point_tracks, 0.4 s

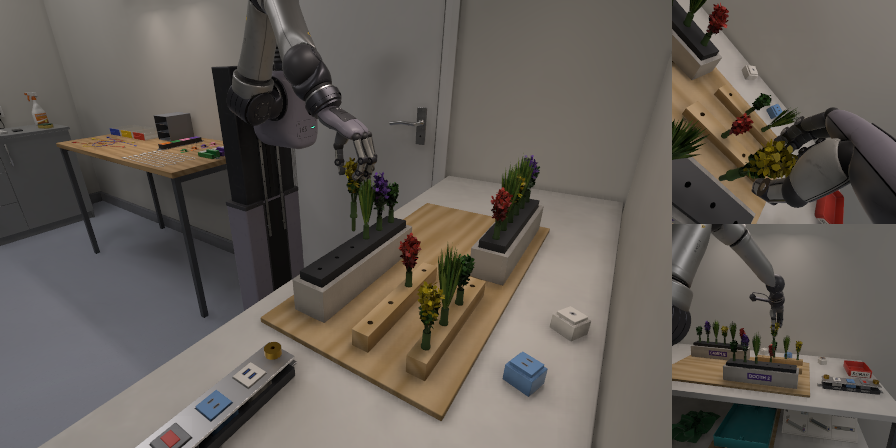R 33 -95 672, 4 91 40, 79 22 -57, 38, tips 13 13 105, 18 63 106, 3 63 105, -11 58 102. Base. Camera 453, -3 -91 -41
0: (352.0, 100.1, 0.624)
1: (340.4, 167.7, 0.689)
2: (366.6, 172.2, 0.656)
3: (0.013, 0.013, 0.105)
4: (0.018, 0.063, 0.106)
5: (0.003, 0.063, 0.105)
6: (-0.011, 0.058, 0.102)
base: (0.000, 0.000, 0.000)

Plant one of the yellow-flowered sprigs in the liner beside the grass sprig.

0: (349.4, 115.9, 0.662)
1: (338.8, 178.5, 0.727)
2: (362.3, 183.3, 0.695)
3: (0.013, 0.014, 0.104)
4: (0.018, 0.062, 0.106)
5: (0.004, 0.063, 0.105)
